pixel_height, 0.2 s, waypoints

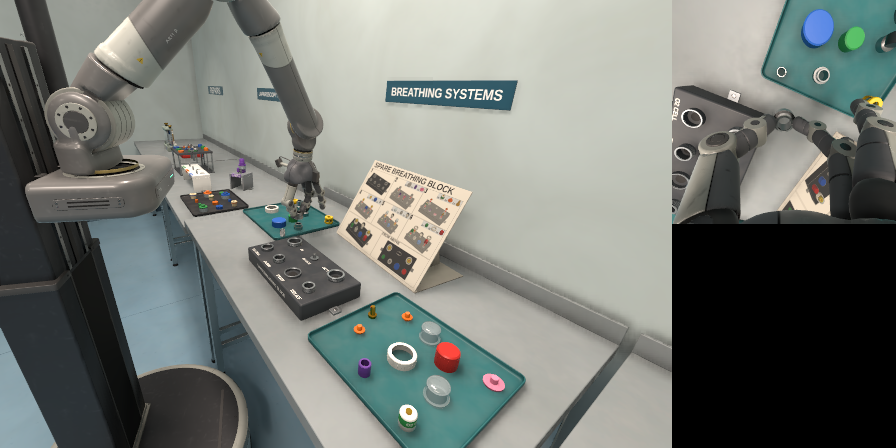R -111 366 974, -9 99 11, 56 -4 83, 21, tips 0 -23 176, 30 96 176, 0 21 178, -30 96 176. Base. Camera 487, 2 39 92, 100 -4 0

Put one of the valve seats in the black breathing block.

R297215119499500500486t500507498i500500500m500490497r500500500 B500500500
